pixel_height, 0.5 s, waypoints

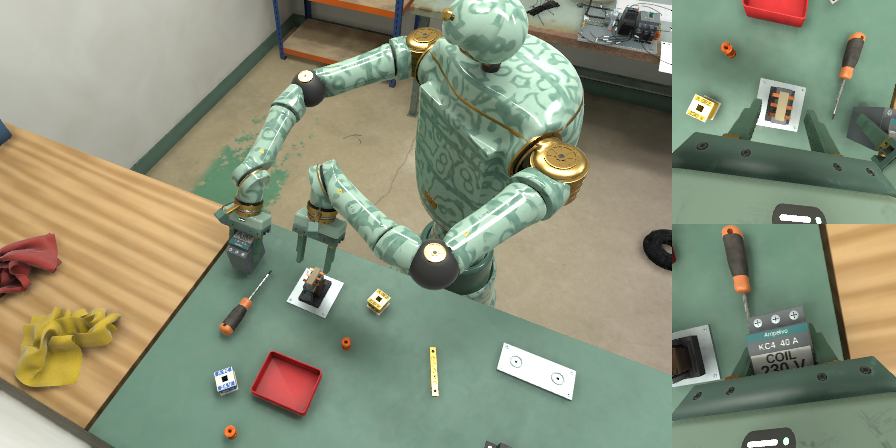R -258 943 643, -19 89 -42, -90 1 43, 56. L -74 876 568, -19 90 -40, -90 1 44, 60. Base. Camera 1006, -2 79 61, 100 2 0

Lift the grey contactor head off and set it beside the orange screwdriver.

R245256045500500501490 L313263126500500501500 B500500500
